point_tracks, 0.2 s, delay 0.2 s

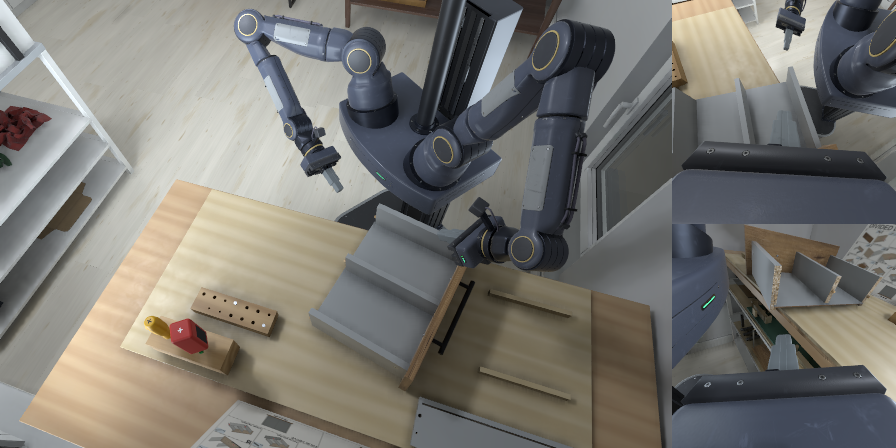R 7 -108 1153, 55 83 -14, -75 41 -52, 0. L 233 24 841, -44 -9 90, 76 -56 32, 0. Base. Camera 988, -2 -51 -86
0: (315.4, 153.8, 1.170)
1: (339.9, 185.2, 1.158)
2: (334.8, 187.6, 1.148)
10: (487.5, 241.4, 0.734)
11: (446.8, 231.5, 0.845)
12: (440.6, 236.9, 0.838)
base: (0.000, 0.000, 0.000)

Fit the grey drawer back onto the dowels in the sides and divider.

0: (315.3, 153.8, 1.170)
1: (339.8, 185.3, 1.158)
2: (334.7, 187.7, 1.148)
10: (488.1, 246.1, 0.732)
11: (447.8, 237.0, 0.844)
12: (441.6, 242.5, 0.838)
base: (0.000, 0.000, 0.001)
